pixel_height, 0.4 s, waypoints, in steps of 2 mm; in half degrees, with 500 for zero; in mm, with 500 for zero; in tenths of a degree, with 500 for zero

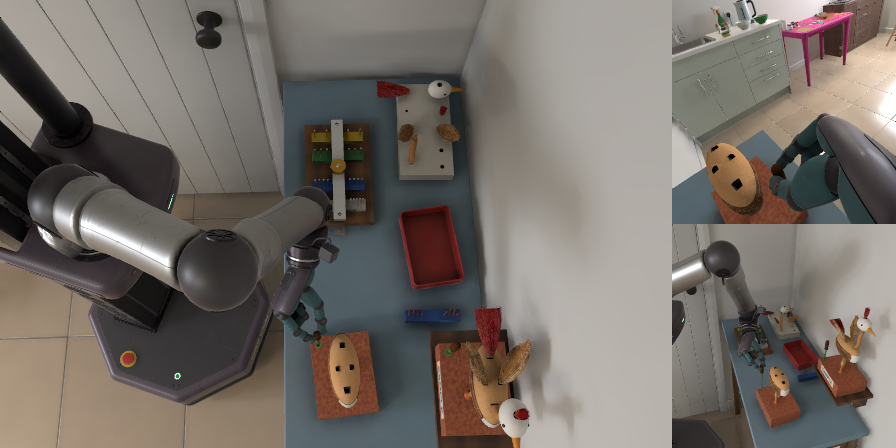R -42 1198 181, 44 68 -58, -80 0 -60, 3, tips 15 33 124, 16 57 126, 6 45 63, -10 42 56, -22 42 51. Base. Camera 2178, 0 95 31, 100 0 0

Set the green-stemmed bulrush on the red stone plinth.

R313333482502500500498t501511497i502489496m500500500r500500500l500500500
